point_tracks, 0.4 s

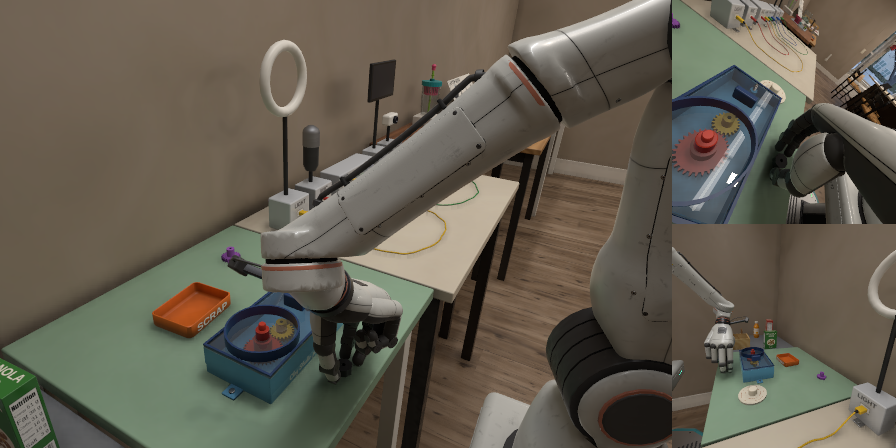R 11 218 709, -3 90 43, 55 -35 76, 31, tips 21 40 177, 34 93 179, 9 93 178, -14 57 94, -31 55 85. Camera 527, 4 -90 -43
0: (344.8, 297.6, 0.657)
1: (333.3, 370.1, 0.689)
2: (350.6, 351.2, 0.728)
3: (0.021, 0.040, 0.177)
4: (0.034, 0.093, 0.179)
5: (0.009, 0.093, 0.178)
6: (-0.014, 0.057, 0.094)
7: (-0.031, 0.055, 0.085)

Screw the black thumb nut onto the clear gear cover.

0: (344.8, 297.6, 0.657)
1: (337.5, 365.4, 0.698)
2: (346.6, 355.5, 0.719)
3: (0.021, 0.045, 0.177)
4: (0.034, 0.083, 0.179)
5: (0.009, 0.084, 0.178)
7: (-0.030, 0.055, 0.085)
